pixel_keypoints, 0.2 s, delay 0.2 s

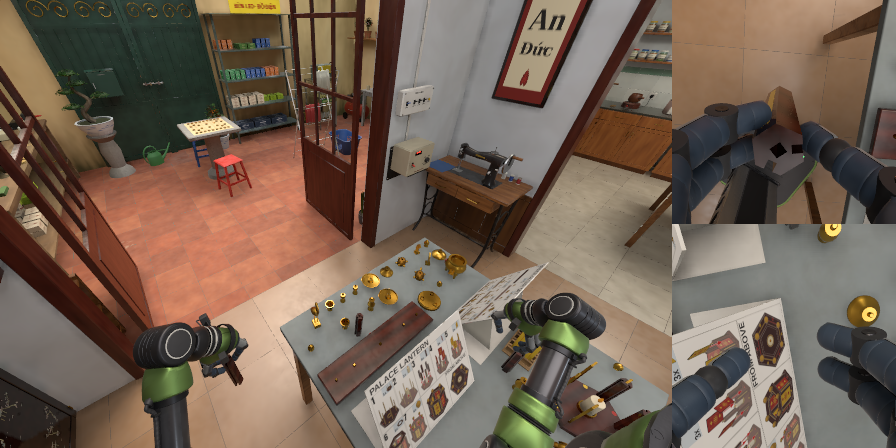R 500 326 751, 13 74 65, 52 51 -68, 40, tips 0 -29 145, 12 28 146, -12 28 147. L -275 348 667, -10 69 72, 80 -37 47, 17, tips 0 16 146, 12 -16 146, -12 -20 146. Base. Head -6 38. Camera 1841, 0 -79 -62

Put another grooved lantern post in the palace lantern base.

R687636498661654502684682494t500501500i500501500m500500500 L382677497396698493388706503t500492498i500502499m500511497 B531506500
